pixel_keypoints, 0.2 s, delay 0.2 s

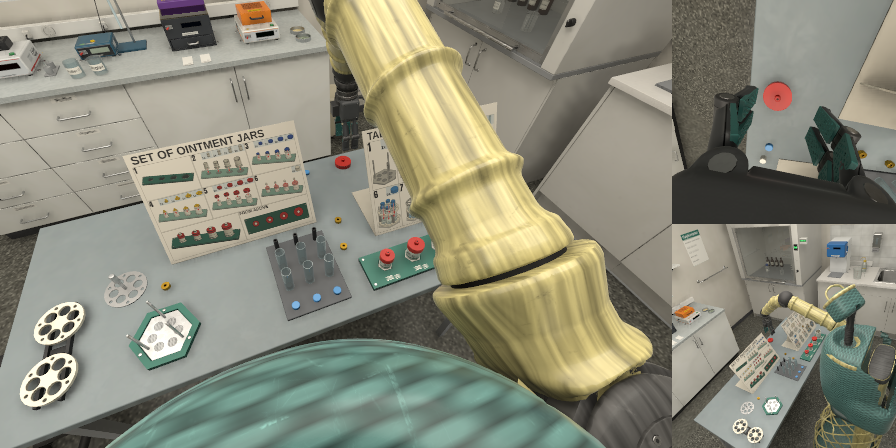R 34 -285 1003, 1 63 77, 26 75 -61, 74. Base. Head -20 51. Camera 1603, 0 -62 -78

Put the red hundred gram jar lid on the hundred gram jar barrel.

R507343550501377544511401548 B500500500
